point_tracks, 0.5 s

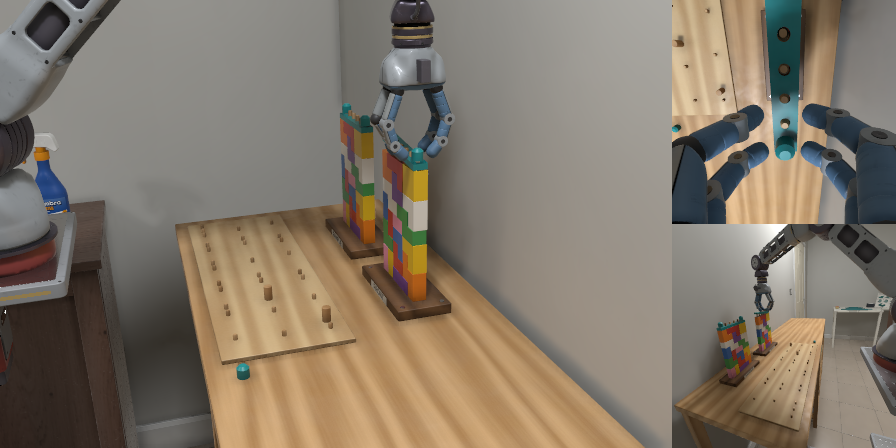R 116 -117 1111, 4 94 33, 96 -13 24, 31, tips 19 -24 147, 18 23 146, -18 23 147, -18 -22 147. Camera 1386, -4 -94 -35
0: (411.5, 65.3, 1.071)
1: (395.9, 147.4, 1.104)
2: (427.5, 144.0, 1.117)
3: (0.019, -0.024, 0.147)
4: (0.018, 0.023, 0.146)
5: (-0.018, 0.023, 0.147)
6: (-0.018, -0.022, 0.147)

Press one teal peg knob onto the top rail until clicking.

0: (412.3, 53.8, 1.062)
1: (400.4, 136.2, 1.100)
2: (424.8, 133.5, 1.109)
3: (0.019, -0.017, 0.147)
4: (0.018, 0.017, 0.146)
5: (-0.018, 0.015, 0.146)
6: (-0.018, -0.014, 0.147)
